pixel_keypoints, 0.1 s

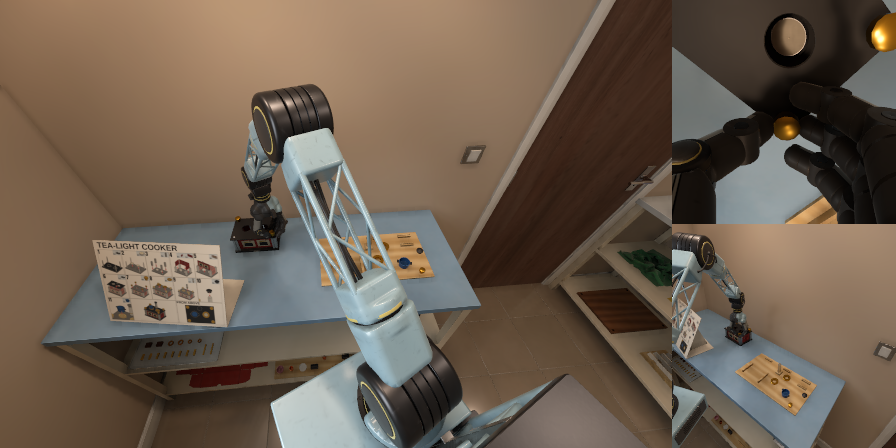R -271 31 1059, 0 72 70, 71 -49 50, 19, tips 0 -20 175, 30 13 176, 0 22 179, -30 12 175. Base. Camera 1757, 0 -71 -70

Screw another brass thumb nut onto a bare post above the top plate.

R429476500432510506438508493t500511496i500499500m500489496r500500500 B500500500
